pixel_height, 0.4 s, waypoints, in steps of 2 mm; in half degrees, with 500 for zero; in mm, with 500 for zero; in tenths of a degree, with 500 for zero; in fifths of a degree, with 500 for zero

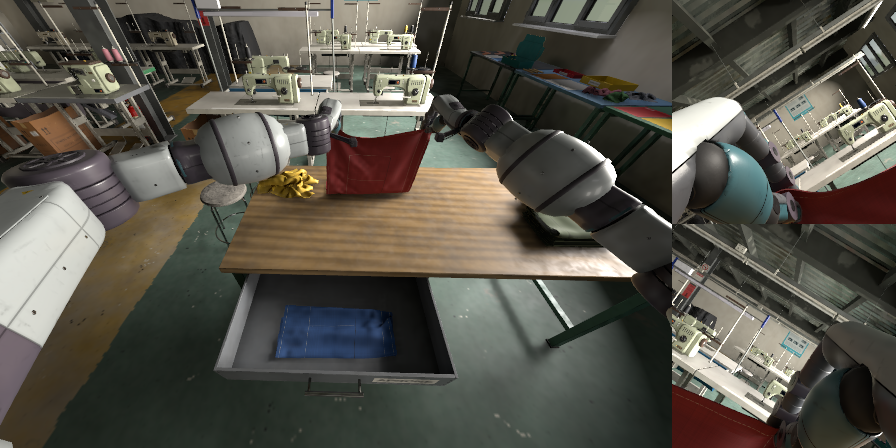R 313 307 782, -10 73 67, -10 -68 73, 0, tips 17 50 152, 29 59 154, 4 60 155. L -5 317 783, 8 72 69, -9 69 -72, 0, tips 24 -50 154, 31 -65 155, 10 -60 154. Base. Head 0 45. Camera 1471, 0 71 71, 100 0 0

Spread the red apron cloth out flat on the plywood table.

R426146556497500500500t509535484i499477489m503488493 L334148551497500501500t502460481i498524488m498512493
